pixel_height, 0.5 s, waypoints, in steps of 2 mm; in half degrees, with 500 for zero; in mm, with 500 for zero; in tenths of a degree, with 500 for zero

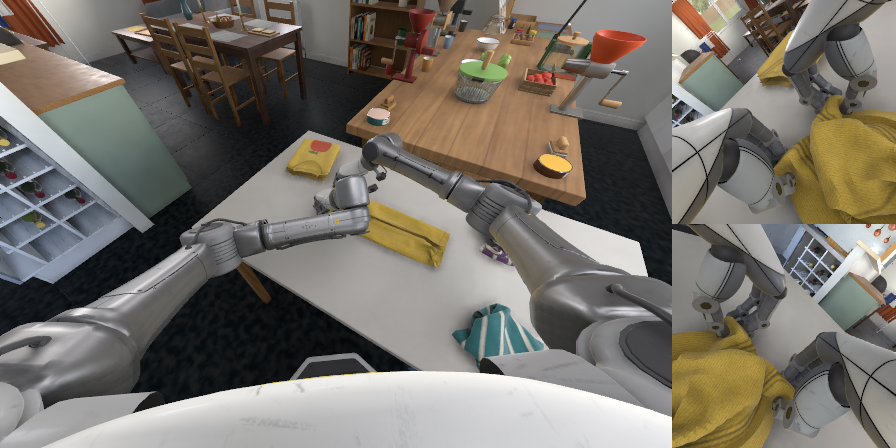R 41 598 588, 0 100 1, -99 -1 17, 2, tips 18 46 130, 24 64 134, 7 66 134, -11 66 132. L -17 598 488, 0 100 0, 64 0 -77, 3, tips 18 -47 130, 24 -64 133, 7 -67 134, -11 -66 131. Base. Camera 1414, 0 80 60, 100 0 0

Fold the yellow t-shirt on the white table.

R347195406499500500498t500509497i499492498m500496499r500496500 L331215407500499500497t500492497i499508498m500506499r500503500 B500500500
